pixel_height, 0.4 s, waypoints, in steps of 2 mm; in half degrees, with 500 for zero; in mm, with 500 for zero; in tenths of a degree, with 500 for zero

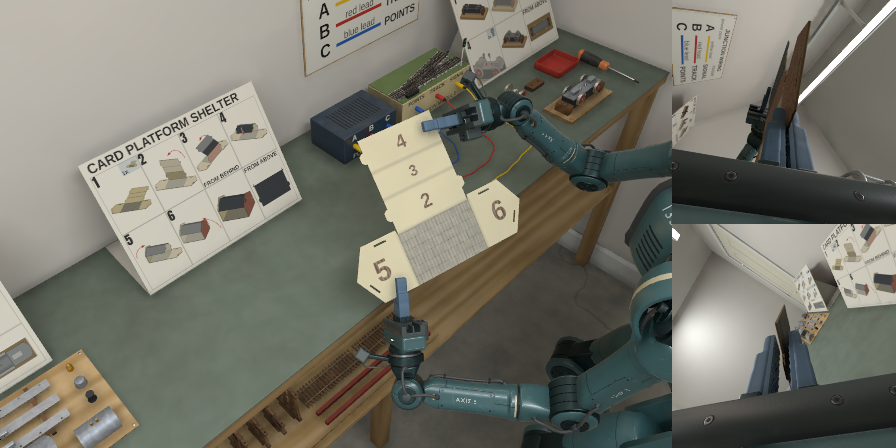R 162 749 1007, -92 -8 -39, -33 70 64, 12. L 104 944 769, -7 -72 69, 26 -68 -68, 1. Base. Camera 1894, -1 71 70, 100 2 0

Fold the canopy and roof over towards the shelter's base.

R425126572500500500491 L399283475500500500501 B500500500
